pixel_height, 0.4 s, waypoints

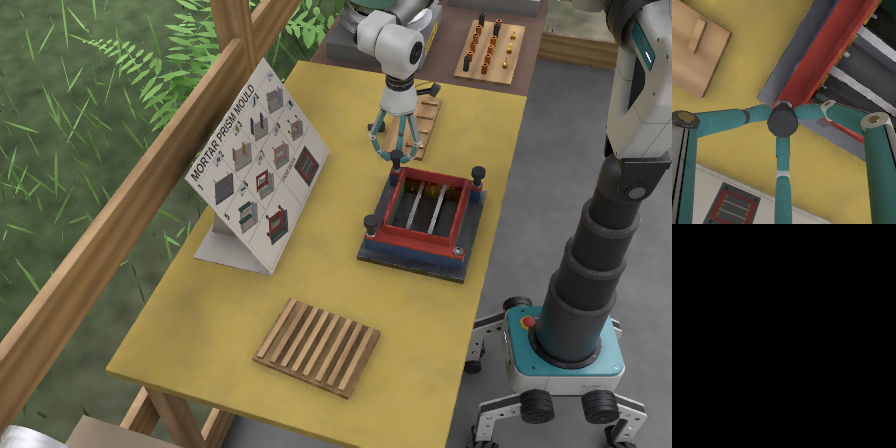R 94 1059 1160, -1 100 0, -28 0 -96, 26, tips 0 -21 199, 17 9 199, -17 9 199. Base. Camera 1166, -3 74 67, 100 4 0

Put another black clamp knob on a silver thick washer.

R396154106500499500510t500494500i505504500m493504500 B500500500
